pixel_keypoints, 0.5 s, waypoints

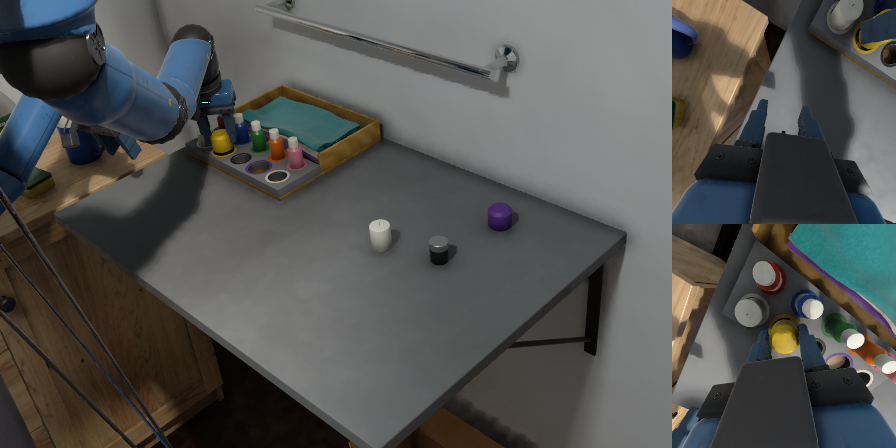R -237 -182 1693, 13 68 72, 99 -9 -9, 40. L -421 -149 1631, 28 55 78, 87 19 -45, 46. Base. Camera 846, -12 -82 -57

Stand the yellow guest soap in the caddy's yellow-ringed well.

R371299501372370501398367501 L257326500 B500500500
